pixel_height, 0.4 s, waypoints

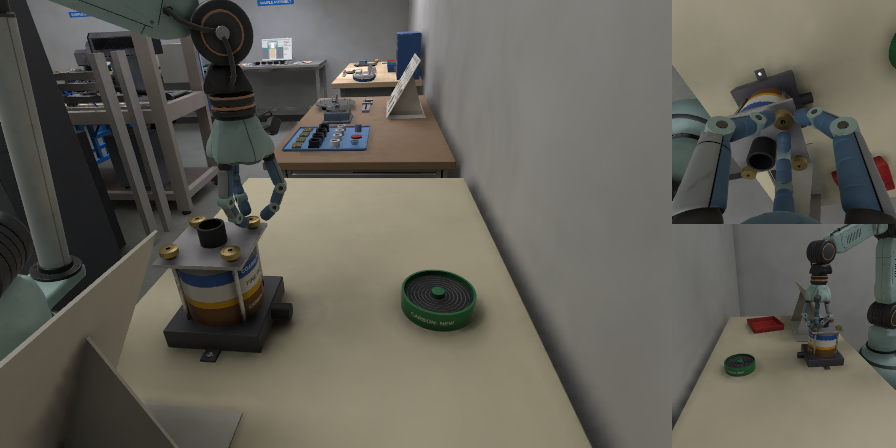R -145 255 528, -1 100 0, 59 0 -81, 25, tips 0 -20 145, 19 11 146, -18 10 147. Base. Camera 431, -2 47 88, 100 5 0

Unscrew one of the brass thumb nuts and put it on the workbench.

R250211177499610500505t500497501i500500500m498501500 B500500500
